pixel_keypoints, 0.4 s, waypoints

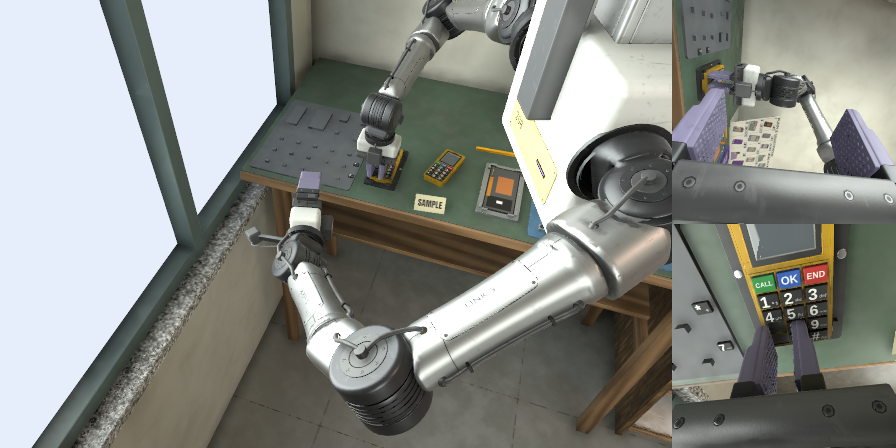R 101 -132 1323, -1 67 74, 95 24 -21, 17. L -48 -52 1047, 9 -74 67, 1 -67 -74, 94. Base. Camera 1787, 1 -67 -74

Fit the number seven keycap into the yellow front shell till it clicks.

R539355493526410494544416493 L467529500 B500500500
